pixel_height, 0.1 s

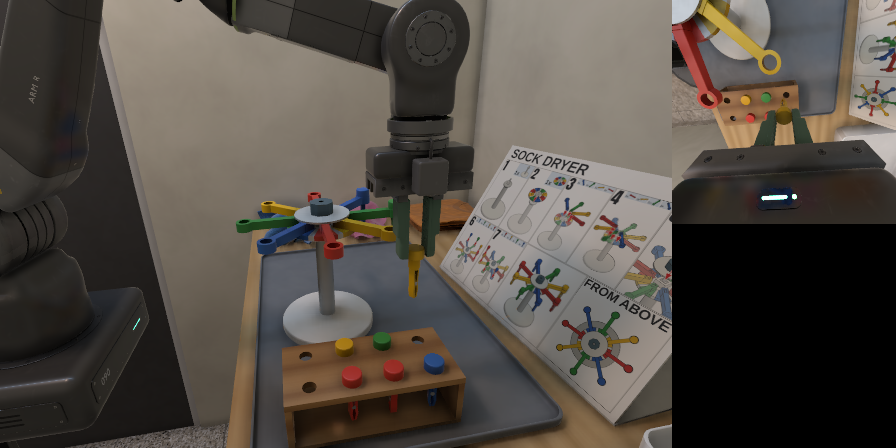R 89 187 401, 1 100 0, 99 -1 15, 22. Base. Camera 396, -1 36 93, 100 4 0

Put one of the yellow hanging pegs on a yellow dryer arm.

R404195268500500500478
